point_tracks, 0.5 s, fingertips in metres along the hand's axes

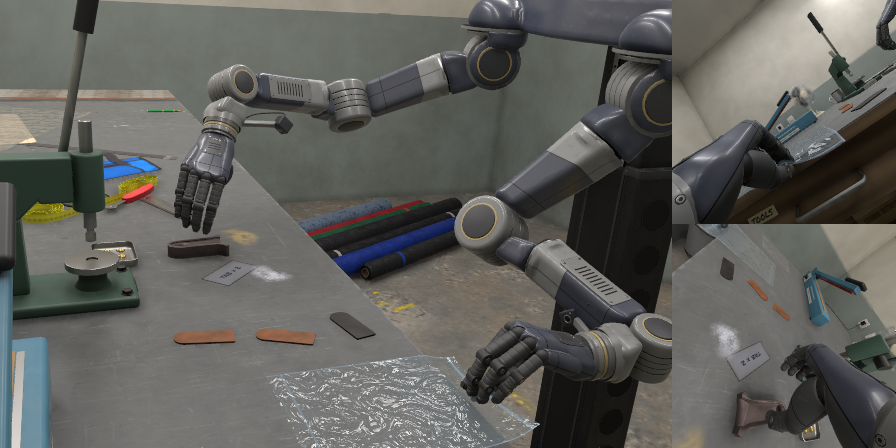R -214 -9 1186, -24 93 28, 0 29 -96, 62, tips 15 8 124, 21 85 125, 4 85 125, -12 86 122, -28 88 109. L 171 198 863, -79 61 -2, 54 72 43, 0, tips 15 -39 125, 21 -52 126, 4 -55 125, -12 -52 122, -28 -52 109. Camera 463, 6 -94 -32
0: (220.3, 148.6, 1.152)
1: (210.9, 210.7, 1.225)
2: (202.2, 224.6, 1.147)
3 thumb: (0.015, 0.008, 0.124)
4 index: (0.021, 0.085, 0.125)
5 middle: (0.004, 0.085, 0.125)
6 ring: (-0.012, 0.086, 0.122)
7 little: (-0.028, 0.088, 0.109)
10: (552.9, 325.0, 0.865)
11: (479.1, 390.5, 0.867)
12: (471.6, 380.3, 0.858)
13 thumb: (0.015, -0.039, 0.125)
14 index: (0.021, -0.052, 0.126)
15 middle: (0.004, -0.055, 0.125)
16 ring: (-0.012, -0.052, 0.122)
17 little: (-0.028, -0.052, 0.109)

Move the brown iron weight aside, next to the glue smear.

0: (211.8, 147.6, 1.179)
1: (191.2, 208.0, 1.243)
2: (199.3, 222.9, 1.170)
4 index: (0.021, 0.086, 0.125)
5 middle: (0.004, 0.086, 0.125)
10: (552.9, 325.1, 0.865)
11: (479.1, 390.6, 0.867)
12: (471.5, 380.4, 0.858)
13 thumb: (0.016, -0.046, 0.124)
14 index: (0.021, -0.049, 0.125)
15 middle: (0.004, -0.051, 0.125)
16 ring: (-0.012, -0.047, 0.122)
17 little: (-0.027, -0.049, 0.109)
